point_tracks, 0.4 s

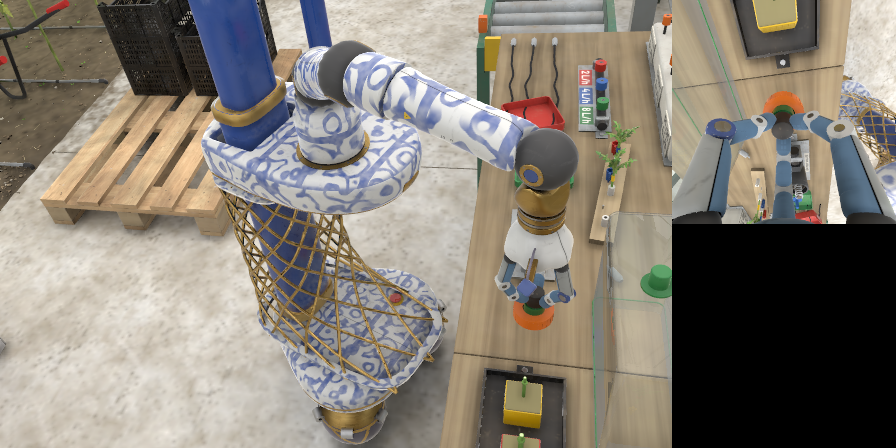R 291 101 958, 16 71 69, -61 -48 63, 19, tips 0 -19 145, 14 8 144, -15 8 144. Base. Camera 886, -15 -71 -68
0: (538.4, 234.6, 0.876)
1: (544.4, 299.1, 0.946)
2: (523.2, 284.7, 0.971)
3: (0.000, -0.019, 0.145)
4: (0.014, 0.008, 0.144)
5: (-0.015, 0.008, 0.144)
base: (0.000, 0.000, 0.000)

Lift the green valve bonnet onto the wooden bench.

0: (536.3, 263.2, 0.914)
1: (537.8, 320.9, 0.988)
2: (525.3, 312.0, 1.003)
3: (0.000, -0.011, 0.142)
4: (0.005, 0.003, 0.139)
5: (-0.005, 0.002, 0.139)
